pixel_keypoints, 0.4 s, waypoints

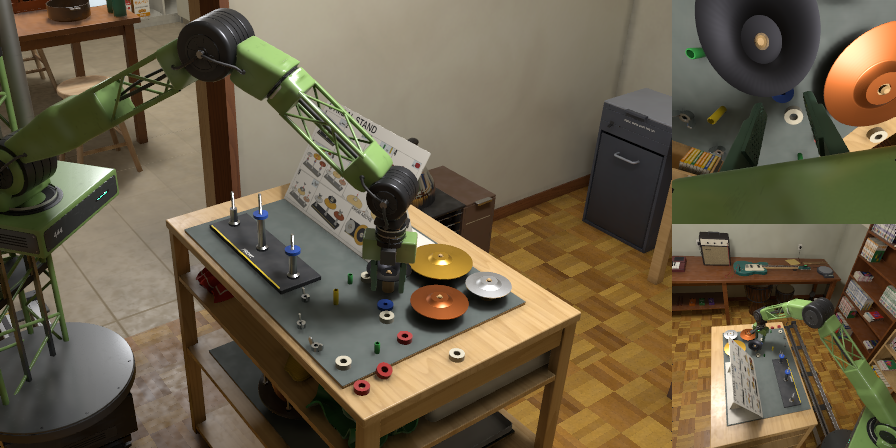R 113 141 1724, -1 84 53, 99 9 -12, 48. Base. Camera 1805, 0 -87 -50

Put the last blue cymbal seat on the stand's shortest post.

R550552517533618514563622515 B500500500
